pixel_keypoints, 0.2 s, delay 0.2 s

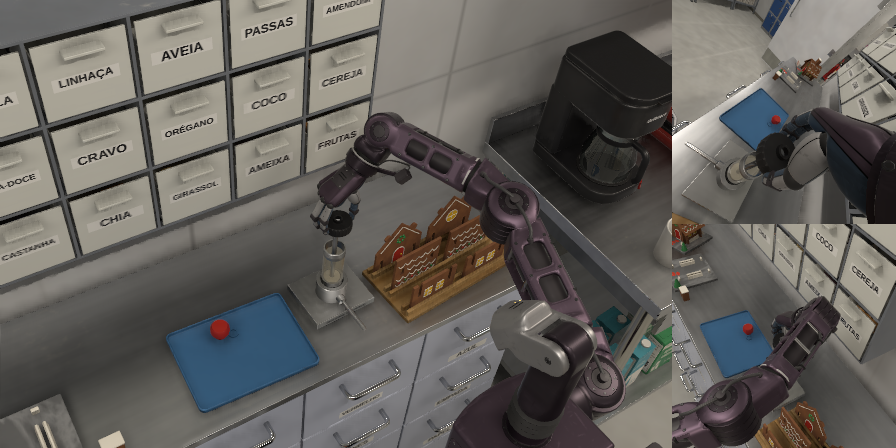R 3 -5 1492, -5 68 74, -85 36 -39, 47, tips 13 9 105, 20 69 105, 5 68 105, -9 35 48, -18 34 44. Base. Camera 1322, 6 -68 -73

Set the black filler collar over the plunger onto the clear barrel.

R503431503511491501487506505t502523496i499488499m501488498r500500500l500500500 B500500500
